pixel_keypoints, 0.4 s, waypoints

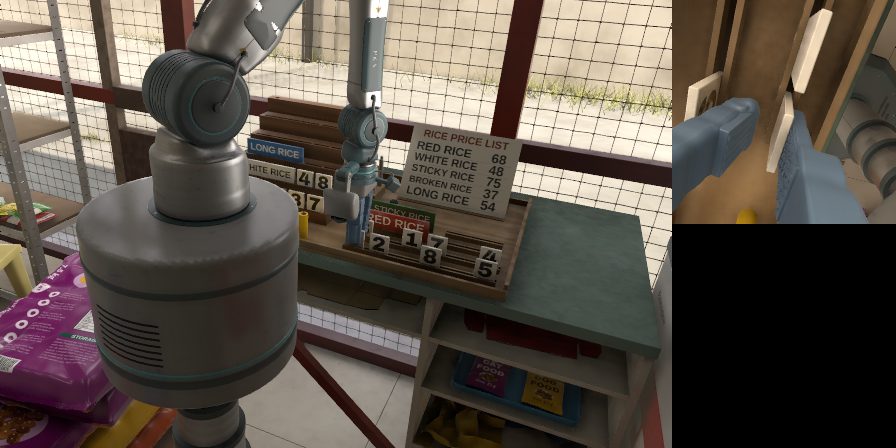R 39 28 1165, -5 89 45, -39 40 -83, 20. Base. Camera 594, 5 -89 -45

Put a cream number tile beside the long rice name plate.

R520441500518514493516520506 B500500500
